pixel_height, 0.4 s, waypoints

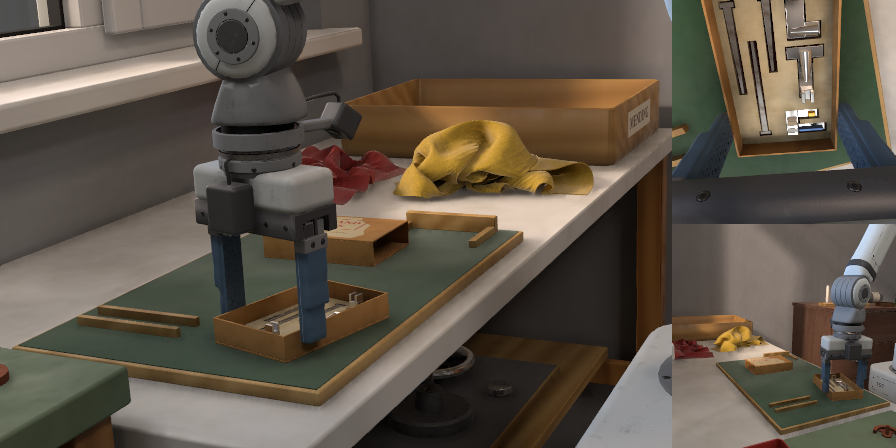R -68 285 845, 0 100 0, 74 0 -67, 79. Camera 321, -1 25 97, 100 6 0

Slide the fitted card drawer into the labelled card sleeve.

R270311039500500500499
